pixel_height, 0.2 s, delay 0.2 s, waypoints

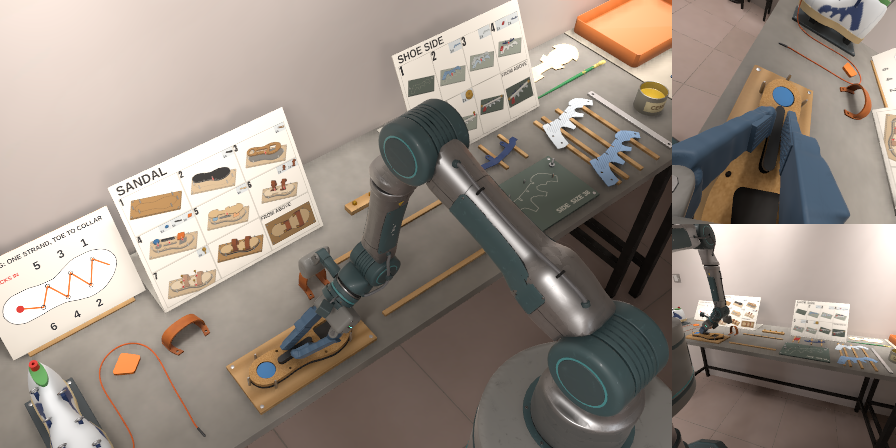R -92 1303 828, -67 63 -38, -60 -16 79, 12. Base. Camera 1354, 0 75 66, 100 0 0

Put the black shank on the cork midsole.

R291346045500501500498 B500500500
